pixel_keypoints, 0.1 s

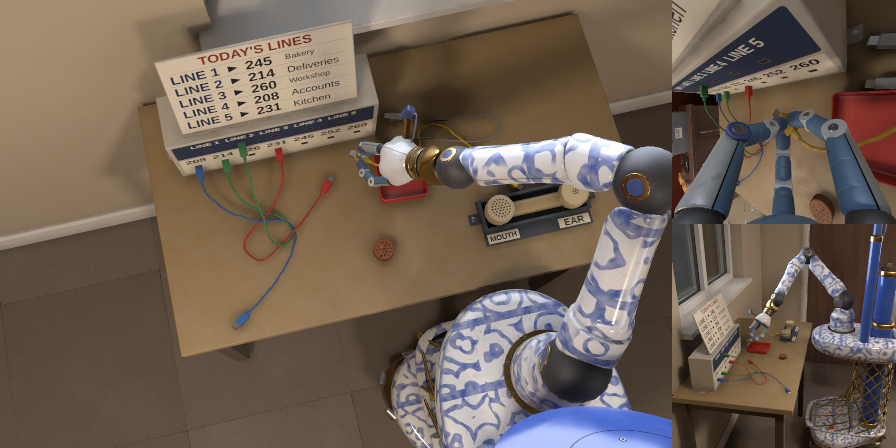R 55 -133 1473, -61 -14 78, 64 50 59, 5, tips 0 -4 144, 12 6 146, -13 6 146. Base. Camera 1510, -1 -25 -97

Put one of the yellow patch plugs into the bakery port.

R546425503509398506513409503t500505497i475494485m525493485 B500500500
